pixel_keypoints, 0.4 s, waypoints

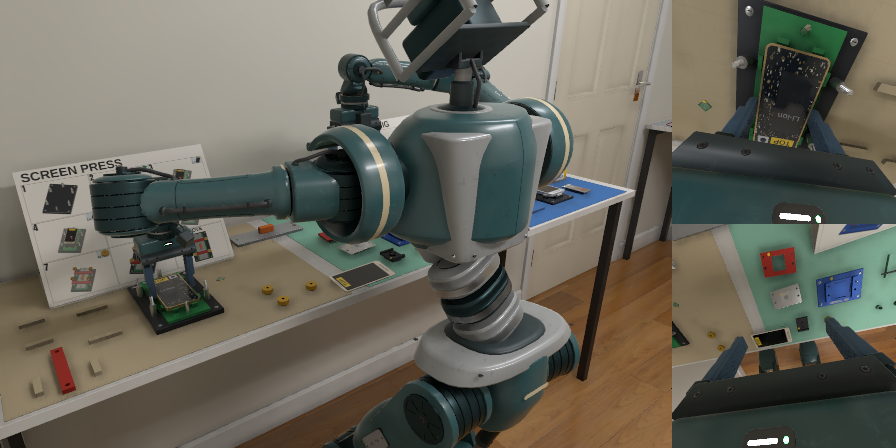R 45 -159 1247, 2 93 37, 82 -23 52, 110. L -348 132 1097, 3 93 37, -82 23 -52, 70. Base. Camera 564, -2 -93 -37

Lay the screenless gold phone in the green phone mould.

R517326500 L328517502317604504355586501 B500500500
